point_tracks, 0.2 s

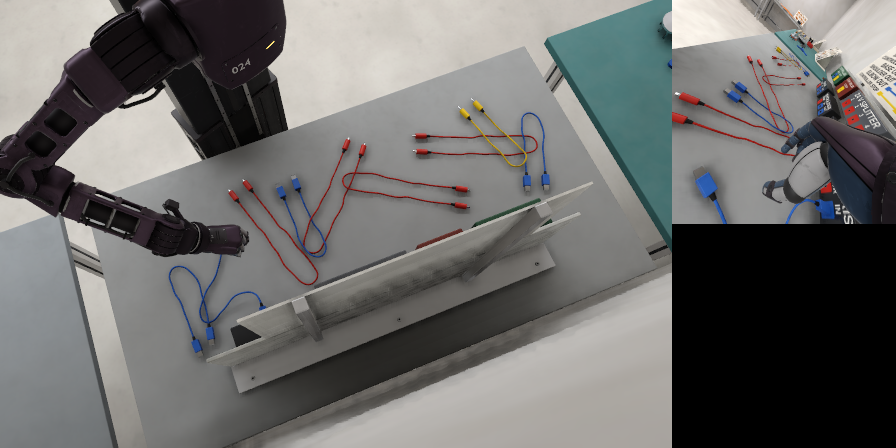R -232 44 1145, 2 33 95, 98 -21 5, 27, tips 13 12 105, 13 67 106, 5 37 62, -8 34 55, -18 33 50. Base. Camera 2058, -2 -30 -95
0: (219.5, 225.5, 1.031)
1: (221.7, 244.8, 1.143)
2: (242.4, 240.3, 1.146)
3: (0.013, 0.012, 0.105)
4: (0.013, 0.067, 0.106)
5: (0.005, 0.037, 0.062)
6: (-0.008, 0.034, 0.055)
7: (-0.018, 0.033, 0.050)
base: (0.000, 0.000, 0.000)

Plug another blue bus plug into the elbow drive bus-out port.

0: (217.7, 233.4, 1.027)
1: (219.1, 244.2, 1.144)
2: (240.0, 240.7, 1.146)
5: (0.005, 0.037, 0.061)
6: (-0.008, 0.033, 0.055)
